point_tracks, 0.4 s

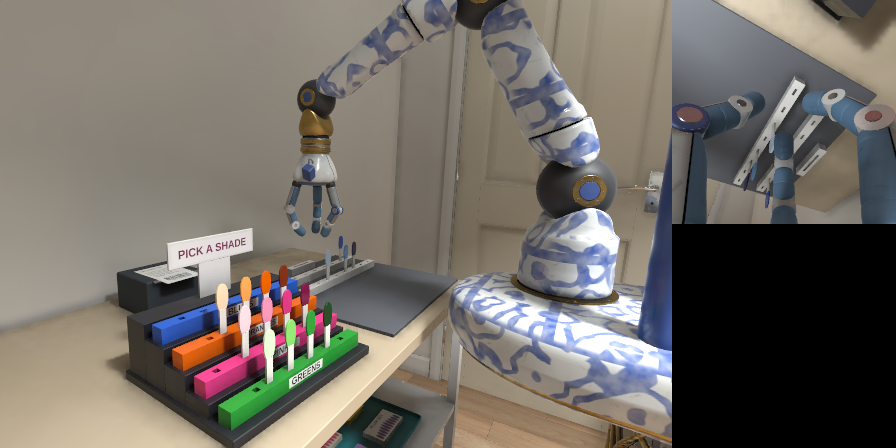R -44 9 816, -3 99 16, -82 -11 56, 36, tips 0 -26 147, 22 13 146, -22 13 147. Base. Camera 325, 3 -98 -18
0: (314.2, 167.5, 0.797)
1: (324.2, 229.1, 0.801)
2: (302.3, 225.8, 0.832)
3: (0.000, -0.026, 0.147)
4: (0.022, 0.013, 0.146)
5: (-0.022, 0.013, 0.147)
base: (0.000, 0.000, 0.000)

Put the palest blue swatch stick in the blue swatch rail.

0: (325.8, 177.3, 0.897)
1: (334.3, 231.9, 0.904)
2: (314.2, 228.5, 0.934)
5: (-0.022, 0.012, 0.146)
